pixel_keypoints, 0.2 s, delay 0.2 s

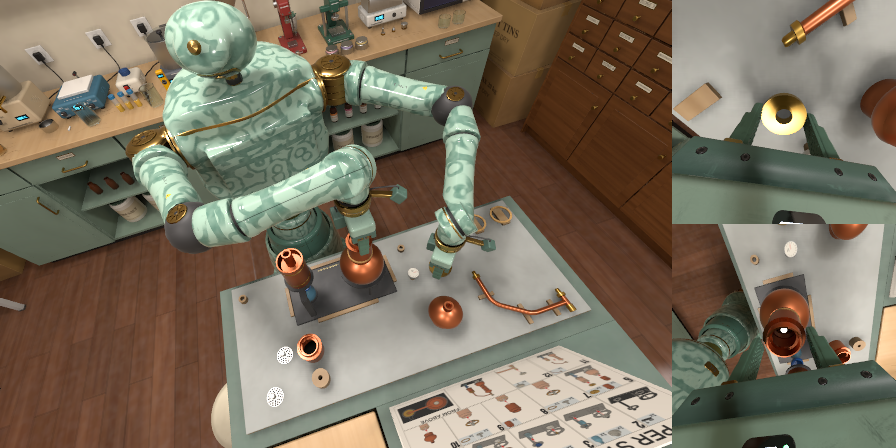R 50 28 661, 14 54 83, 27 78 -56, 60. L 283 109 811, 13 56 82, -47 76 -44, 57. Base. Camera 804, -13 -55 -83

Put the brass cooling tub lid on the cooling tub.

R506473446508500456520546453 L609516450598569458606537455
